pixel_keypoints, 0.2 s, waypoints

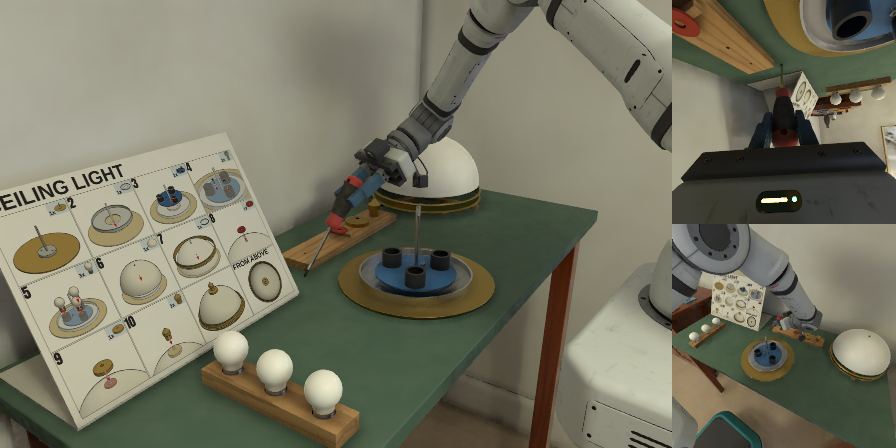R 22 -50 1113, -71 66 -26, 56 30 -77, 32. Base. Camera 497, -1 -93 -37

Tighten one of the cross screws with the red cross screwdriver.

R554385493509456506524466510 B500500500
